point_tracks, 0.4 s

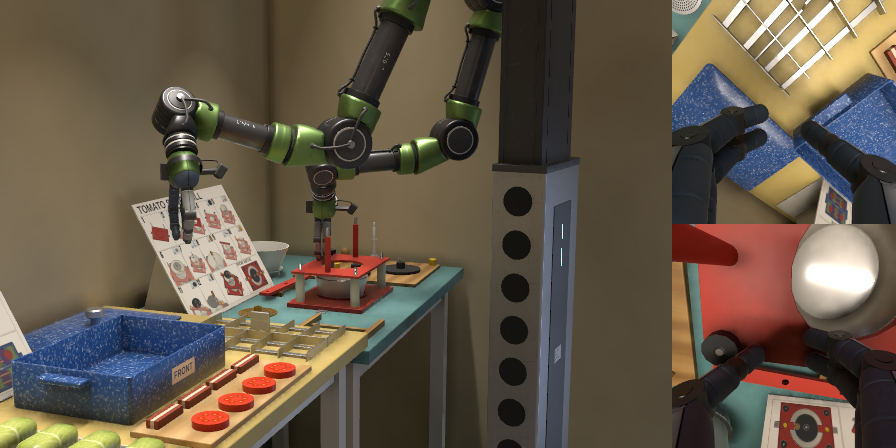R -29 71 2260, 0 99 16, -12 16 -98, 33, tips 0 -25 145, 12 25 147, -12 25 147. L -284 17 1672, 0 99 16, 36 15 -92, 27, tips 0 23 145, 12 -21 147, -12 -21 147. Base. Camera 536, 0 -99 -16
0: (323.3, 204.3, 2.241)
1: (324.9, 249.2, 2.286)
2: (322.2, 253.2, 2.234)
3: (0.000, -0.025, 0.145)
4: (0.012, 0.025, 0.147)
5: (-0.012, 0.025, 0.147)
10: (182.2, 168.2, 1.654)
11: (186.4, 233.9, 1.651)
12: (181.2, 229.9, 1.694)
13: (0.000, 0.023, 0.145)
14: (0.012, -0.021, 0.147)
15: (-0.012, -0.021, 0.147)
base: (0.000, 0.000, 0.000)

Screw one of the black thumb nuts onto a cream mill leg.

0: (321.2, 202.3, 2.274)
1: (322.7, 246.5, 2.320)
2: (320.0, 250.4, 2.267)
3: (0.000, -0.026, 0.145)
10: (182.7, 168.1, 1.653)
11: (186.9, 233.7, 1.650)
12: (181.7, 229.8, 1.694)
13: (0.000, 0.022, 0.146)
